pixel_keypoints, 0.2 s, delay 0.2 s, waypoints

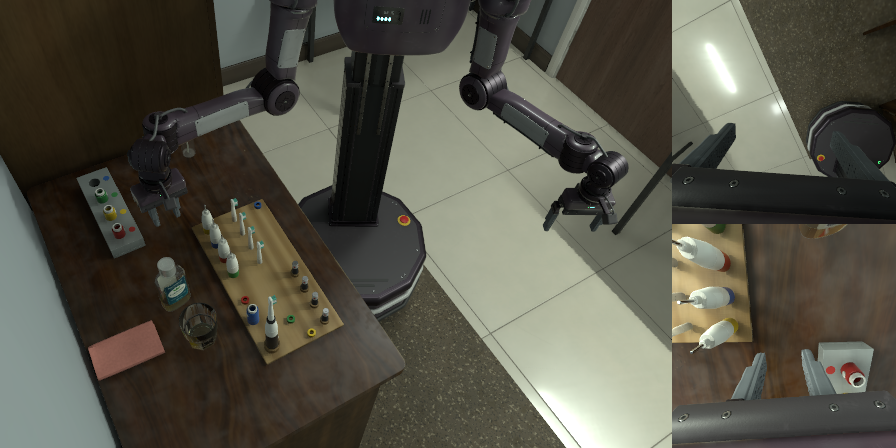R -401 -19 1411, -7 59 81, -82 43 -39, 40. L 580 4 1476, -7 59 81, -100 -1 -8, 110. Base. Camera 1256, 7 -59 -80

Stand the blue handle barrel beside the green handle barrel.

R327448494345485497326507492 L752456500707501500757501500 B500500500
